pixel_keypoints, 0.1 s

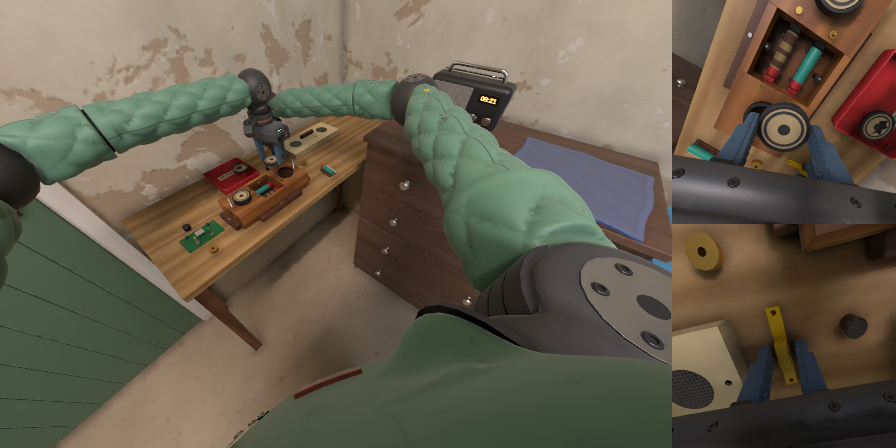R -237 -282 943, 0 65 76, -64 58 -51, 26. L -216 -220 746, 0 66 75, -92 -29 25, 55. Base. Head -28 49. Camera 548, 0 -65 -76

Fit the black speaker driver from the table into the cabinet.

R437358499 L437346515436396512453402516 B500500500
